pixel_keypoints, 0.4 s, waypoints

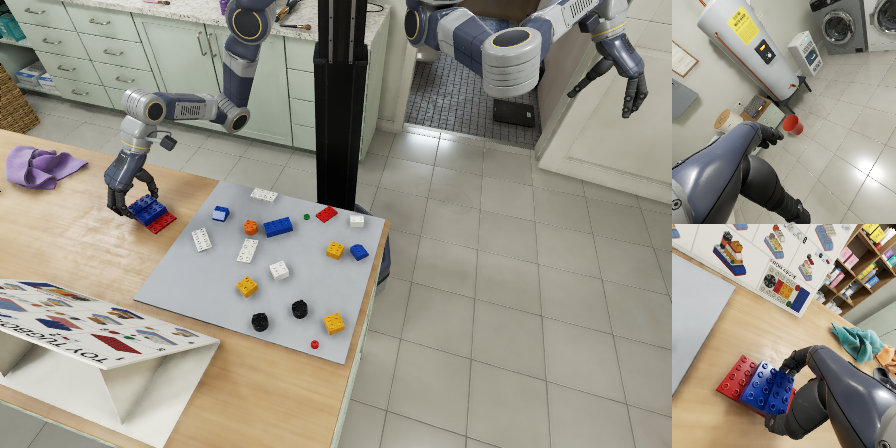R -481 -50 908, -1 65 76, -58 61 -53, 58, tips 15 10 124, 24 82 125, 6 82 125, -10 43 56, -22 42 51. L 594 -274 830, -2 65 76, -76 -50 41, 96, tips 15 12 123, 21 -106 124, 4 -106 125, -13 -107 122, -28 -104 102. Base. Camera 702, 2 -65 -76

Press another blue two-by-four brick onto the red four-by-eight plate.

R285413503317459499294480508t503533494i499482497m500484497r500500500l500500500 L794237500 B500500500
